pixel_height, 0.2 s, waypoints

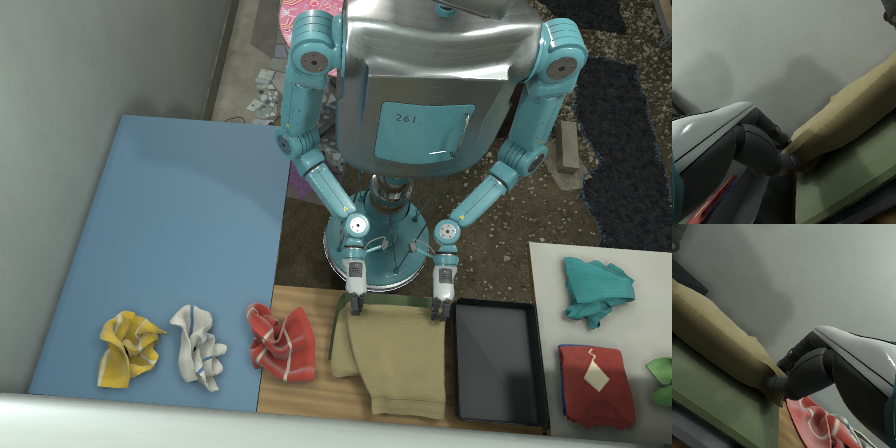R 73 1134 250, -4 80 -61, -5 -61 -79, 3, tips 21 31 125, 21 50 126, 8 49 125. L 286 1135 235, -3 79 -61, 5 61 79, 1, tips 15 -32 125, 21 -48 125, 2 -48 125. Base. Camera 1213, 2 92 40, 100 -2 0

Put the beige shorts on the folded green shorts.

R355306067498500501497t498532486i497478489m497491495 L434311066498500500499t503466486i497521489m503510494 B500500500
